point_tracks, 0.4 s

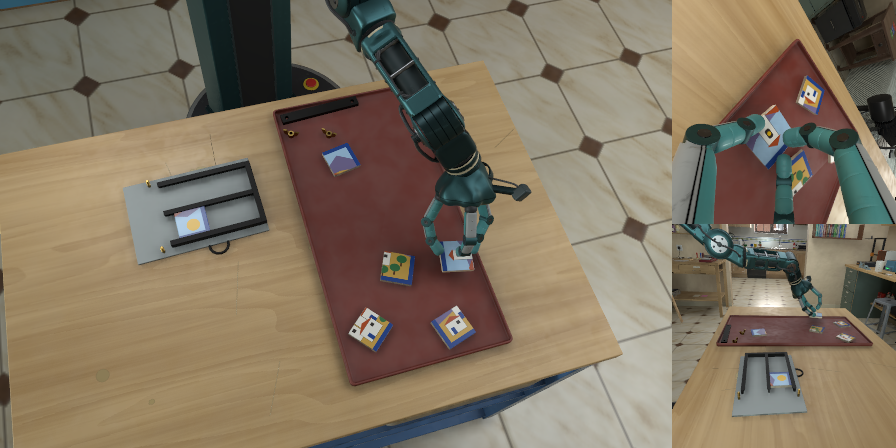R 213 45 1059, 0 92 39, -82 22 -53, 34, tips 0 -32 153, 7 4 144, -31 18 153. Base. Camera 1028, 5 -43 -90
0: (464.4, 183.3, 1.012)
1: (469.7, 245.6, 1.073)
2: (447.3, 253.2, 1.044)
3: (0.000, -0.032, 0.153)
4: (0.007, 0.004, 0.144)
5: (-0.031, 0.018, 0.153)
base: (0.000, 0.000, 0.000)

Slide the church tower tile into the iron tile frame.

0: (459.2, 181.7, 1.007)
1: (463.4, 244.9, 1.065)
2: (447.6, 251.1, 1.044)
3: (0.000, -0.011, 0.144)
5: (-0.005, 0.003, 0.141)
